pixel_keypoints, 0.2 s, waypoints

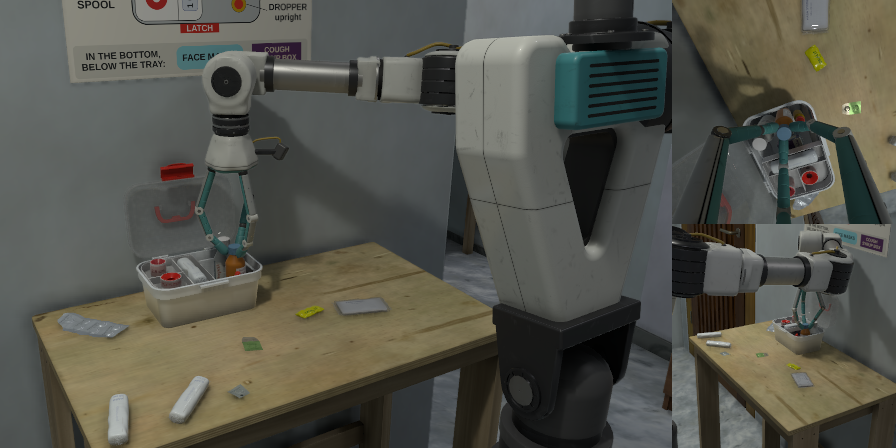R -176 42 1197, -3 94 35, -33 32 -89, 17, tips 0 -15 199, 14 7 199, -13 6 200. Base. Camera 558, 3 -94 -35

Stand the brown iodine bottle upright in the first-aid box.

R396435500404528502392541498t500499500i501500500m499500500 B500500500
